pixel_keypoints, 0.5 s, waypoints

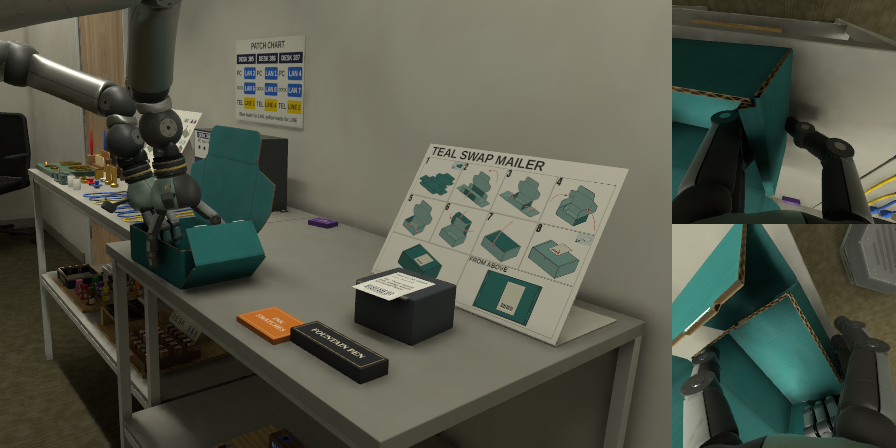R -283 48 1112, 14 95 27, -97 19 -15, 126, tips 0 -85 140, 23 65 149, 0 64 149, -23 71 147. L -377 43 1272, 28 93 22, -60 0 80, 3, tips 0 9 141, 23 -12 146, 0 -12 145, -23 -12 145. Base. Camera 367, 4 -97 -22

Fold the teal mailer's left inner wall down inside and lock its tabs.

R342453501387537500315551500t500525509i500500500m500499500r500493502 L304457501325532501328533505t500485491i500517493m500516492r500517492 B500500499
